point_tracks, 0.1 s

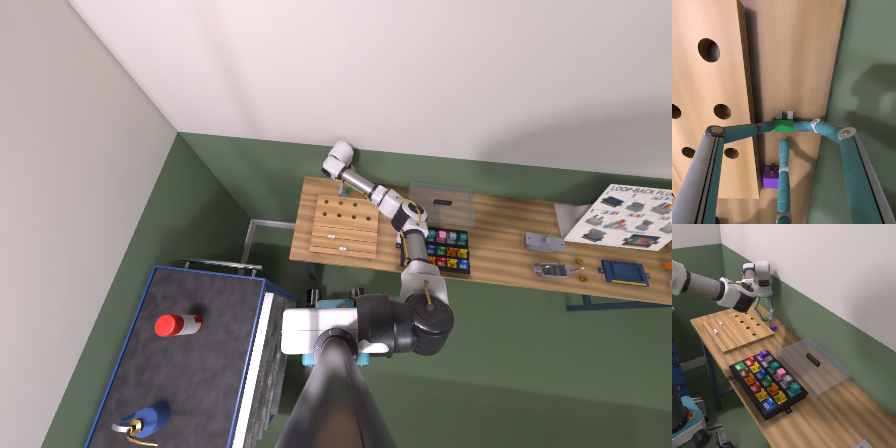R 71 -169 1247, 17 37 91, 58 -79 21, 27, tips 0 -22 199, 18 12 200, -14 8 198. Base. Camera 1111, 0 -36 -93
0: (346.1, 176.3, 1.138)
1: (346.6, 192.9, 1.242)
2: (351.9, 185.6, 1.252)
3: (0.000, -0.022, 0.199)
4: (0.018, 0.012, 0.200)
5: (-0.014, 0.008, 0.198)
base: (0.000, 0.000, 0.000)

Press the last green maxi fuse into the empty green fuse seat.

0: (346.1, 176.3, 1.139)
1: (346.3, 193.3, 1.243)
2: (352.2, 185.4, 1.254)
3: (0.000, -0.025, 0.199)
4: (0.021, 0.014, 0.200)
5: (-0.016, 0.010, 0.198)
